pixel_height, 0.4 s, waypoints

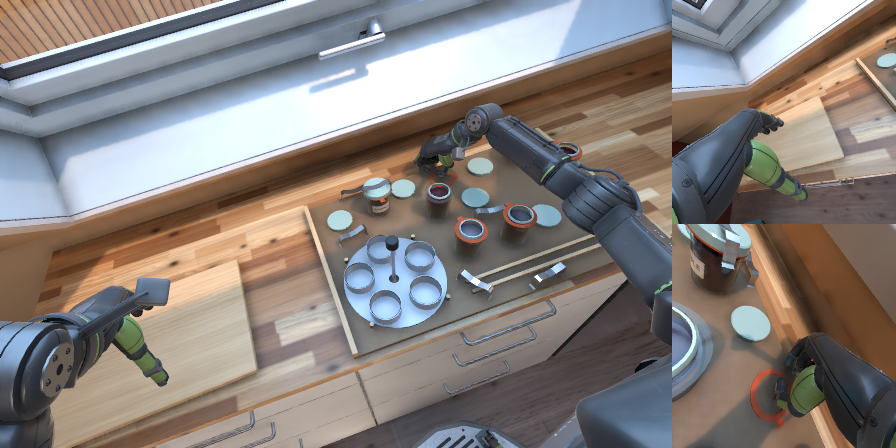R 165 703 718, 1 100 0, -84 0 54, 7, tips 18 31 106, 18 63 108, 6 44 74, -9 40 66, -21 39 59. L -320 414 170, 0 100 0, 53 0 -85, 96, tips 15 12 123, 21 -106 124, 4 -106 125, -13 -107 122, -28 -104 102. Base. Camera 720, -12 77 63, 99 16 0

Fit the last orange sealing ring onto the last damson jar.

R431176005500499500499t500500499i500500500m500500499r500500500l500500500 L149338306500500500500 B500499500
